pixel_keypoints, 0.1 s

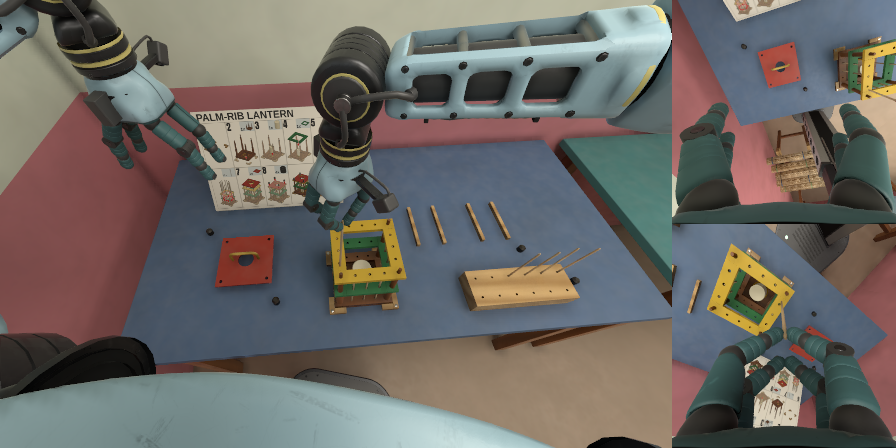R 0 -16 437, -7 54 84, -77 51 -39, 1, tips 19 -7 131, 19 10 131, -19 8 131, -19 -6 131. L -248 -100 406, 0 55 84, 98 14 -9, 112, tips 19 66 131, 19 -66 131, -19 -66 131, -19 66 131. Base. Camera 720, 0 -55 -84

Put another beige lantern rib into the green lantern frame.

R506399508503477504495484509t500503499i500496498m500498500r500502500 L283282500 B500500500
